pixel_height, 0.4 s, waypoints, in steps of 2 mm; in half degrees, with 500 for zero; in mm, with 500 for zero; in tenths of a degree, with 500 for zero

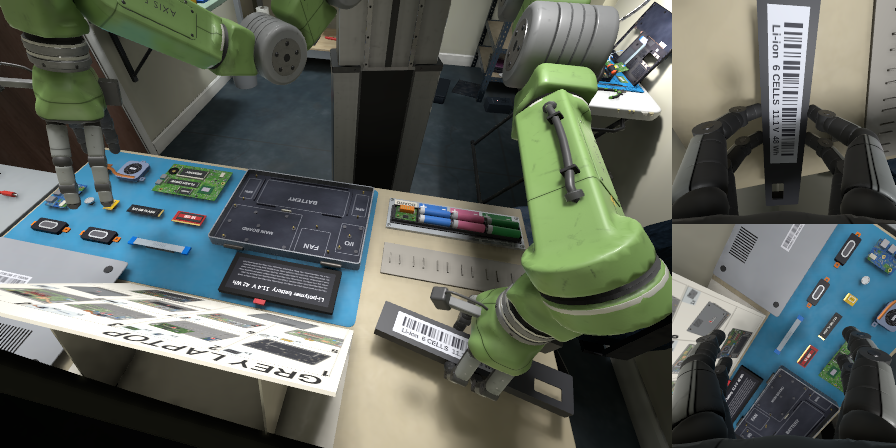R -364 310 368, -20 96 -18, -39 9 92, 126, tips 18 -74 147, 18 74 147, -18 74 147, -18 -74 147. L 193 458 147, -3 100 8, 41 -6 91, 45, tips 18 31 146, 18 -30 146, -18 -30 146, -18 31 146. Base. Camera 1337, 0 76 64, 100 -1 0

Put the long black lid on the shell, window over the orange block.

R095168514i500500500 L465317440501559500485t500486496i500521493m500522493r500479494 B500500500
